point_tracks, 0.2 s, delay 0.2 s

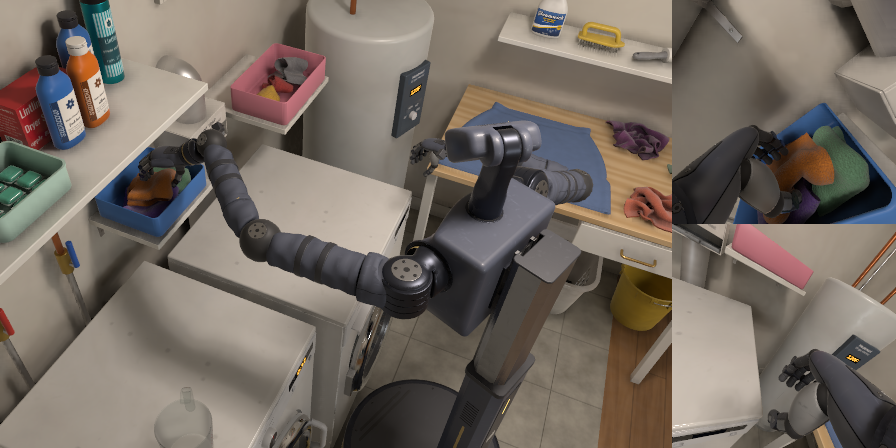R 268 -182 1947, -29 62 73, -57 -73 38, 42, tips 15 19 124, 21 75 125, 4 75 125, -13 76 122, -27 78 109. L -464 -124 1638, -36 65 67, 90 43 7, 52, tips 15 -13 124, 21 -80 125, 4 -81 125, -13 -81 121, -28 -83 109. Base. Camera 2224, 6 -70 -71
0: (435.0, 138.5, 1.859)
1: (425.5, 172.4, 1.935)
2: (413.4, 158.9, 1.959)
3: (0.015, 0.019, 0.124)
4: (0.021, 0.075, 0.125)
5: (0.004, 0.075, 0.125)
6: (-0.013, 0.076, 0.122)
7: (-0.027, 0.078, 0.109)
10: (169.0, 143.6, 1.557)
11: (173.5, 182.4, 1.640)
12: (148.7, 170.7, 1.636)
13: (0.015, -0.013, 0.124)
14: (0.021, -0.080, 0.125)
15: (0.004, -0.081, 0.125)
16: (-0.013, -0.081, 0.121)
17: (-0.028, -0.083, 0.109)
base: (0.000, 0.000, 0.000)

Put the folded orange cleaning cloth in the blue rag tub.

0: (435.0, 138.5, 1.859)
1: (425.6, 172.4, 1.935)
2: (413.4, 158.9, 1.959)
3: (0.015, 0.018, 0.124)
5: (0.004, 0.076, 0.125)
10: (169.7, 138.3, 1.540)
11: (174.0, 177.8, 1.623)
12: (148.9, 165.6, 1.619)
14: (0.021, -0.081, 0.125)
16: (-0.012, -0.081, 0.122)
